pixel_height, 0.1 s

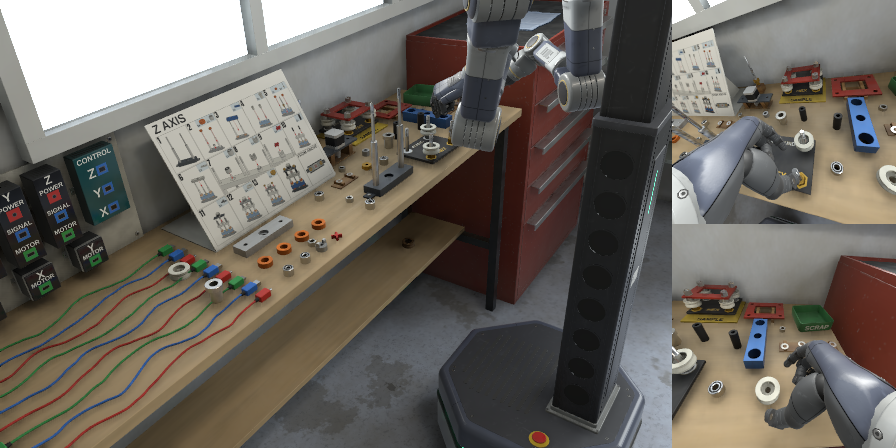R 359 650 1688, -45 85 -28, -53 0 85, 48, tips 15 4 124, 15 89 126, 6 44 74, -10 41 66, -21 39 60. L 251 593 1522, 4 94 34, 99 0 -12, 24, tips 15 -20 124, 15 -74 126, 6 -44 67, -10 -41 58, -21 -39 53. Base. Camera 698, -4 51 86, 100 8 0

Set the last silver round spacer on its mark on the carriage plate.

R475107048t500500500i500500500m500500500r500500500l500500499 L433107123500483500506t500504500i500496500m500500506r500500504l500500503 B500500500
